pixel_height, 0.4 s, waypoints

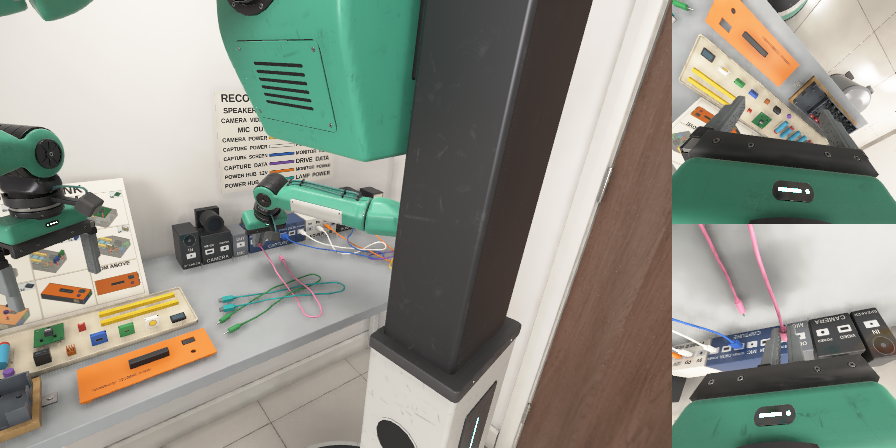R -196 465 958, -26 87 42, -84 1 -54, 10. L -423 335 507, 0 100 0, -36 0 -93, 110. Base. Camera 548, 2 39 92, 100 -5 0

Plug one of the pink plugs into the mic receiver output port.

R246246052499494500490 L057282212500500500500 B500500500
